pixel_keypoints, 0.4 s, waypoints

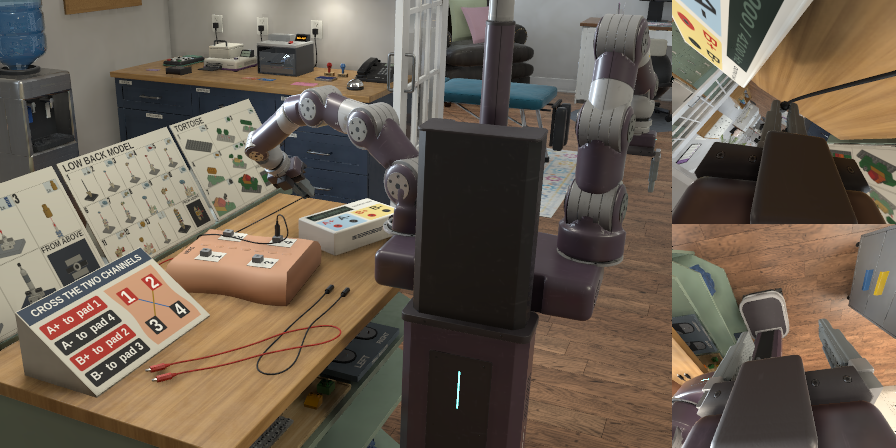R 665 -93 1815, 0 94 35, 92 14 -38, 94. L -80 -90 2212, 54 51 67, -84 26 48, 12. Base. Camera 1600, 0 -94 -35

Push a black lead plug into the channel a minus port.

R794361500762433500814442500 L452407490477450483482443488 B500500500
